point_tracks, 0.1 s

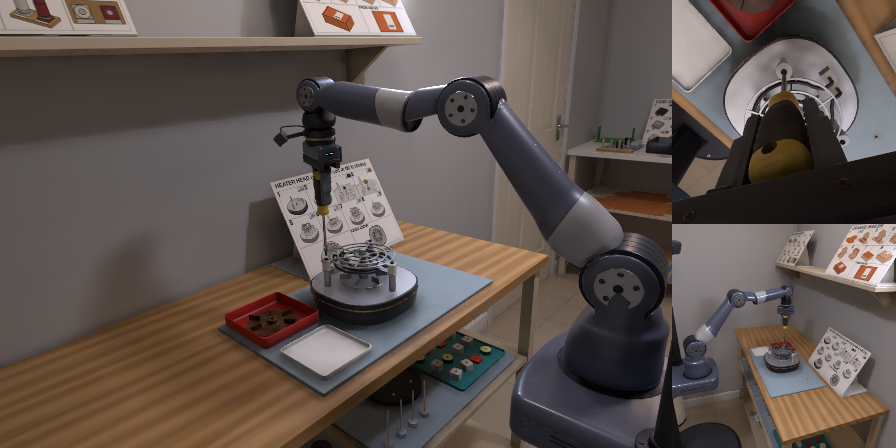R -30 -61 1082, 4 95 32, -37 -28 88, 33. Base. Camera 571, -5 -95 -31
0: (318.9, 142.8, 1.043)
1: (325.8, 198.7, 1.059)
2: (317.7, 193.3, 1.105)
base: (0.000, 0.000, 0.000)

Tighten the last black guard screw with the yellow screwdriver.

0: (321.5, 135.3, 1.036)
1: (326.2, 190.0, 1.066)
2: (322.3, 188.2, 1.083)
